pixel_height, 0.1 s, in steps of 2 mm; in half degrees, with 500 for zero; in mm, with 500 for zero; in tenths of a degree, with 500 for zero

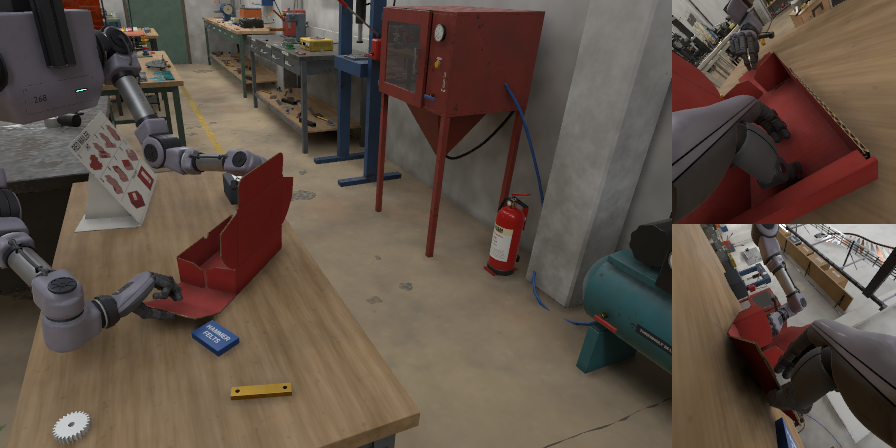R -351 617 837, 68 61 40, 12 -64 76, 23, tips 15 15 124, 21 54 126, 5 53 125, -11 40 66, -27 37 59. L -253 650 1120, 0 100 -1, 33 1 94, 39, tips 19 -20 123, 23 -72 125, 5 -75 125, -11 -40 64, -27 -37 59. Base. Camera 1447, 1 45 89, 100 -1 0

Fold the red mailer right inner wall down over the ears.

R172297416497500501489t501513499i500497498m500498498r500500500l500501499 L240253390498500501503t496501501i500497501m500500500r500500499l500500500
